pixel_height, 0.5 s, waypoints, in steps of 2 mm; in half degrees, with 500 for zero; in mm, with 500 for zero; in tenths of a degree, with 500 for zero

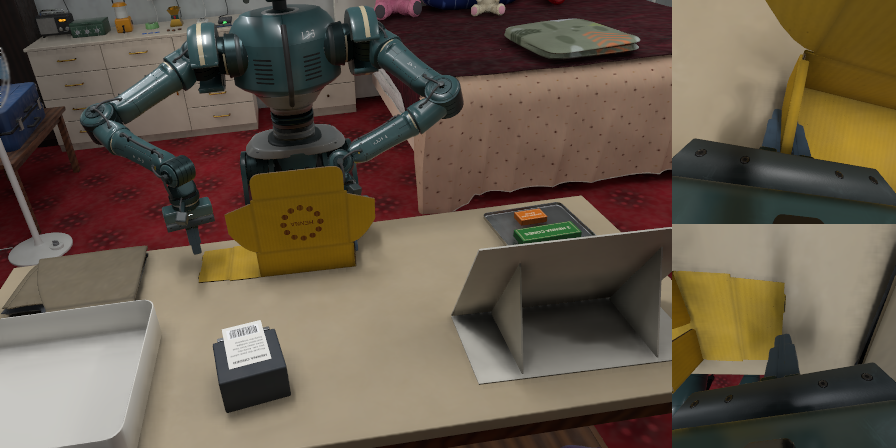R -399 738 1181, 0 100 1, -93 0 -36, 0. L -21 772 1196, 5 86 -51, -99 0 -10, 9. Base. Camera 1593, -4 51 86, 100 8 0

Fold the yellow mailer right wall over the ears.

R190261409500529501501 L351250405497499499491 B500500500
